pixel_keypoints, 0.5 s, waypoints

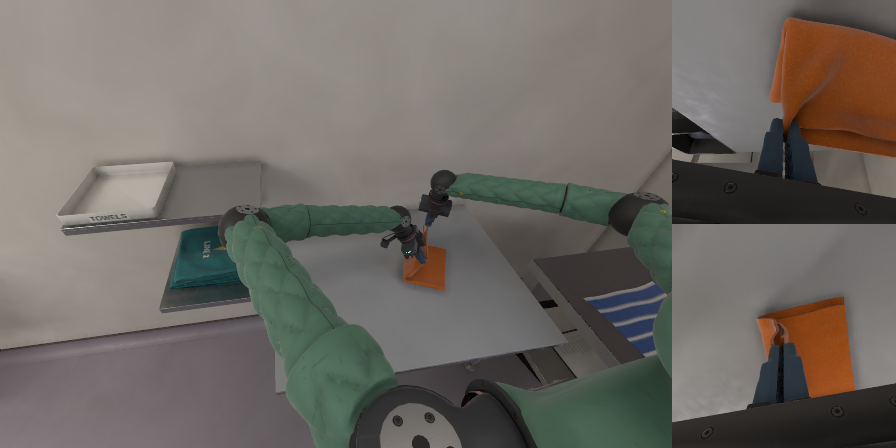R 365 -6 1219, -2 65 76, 96 24 -18, 3. L 308 126 1106, 53 68 50, 25 -69 67, 5. Base. Camera 966, 2 -74 -67

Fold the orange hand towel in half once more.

R597463501585493502594496500 L569517501583548497582552504 B500500501
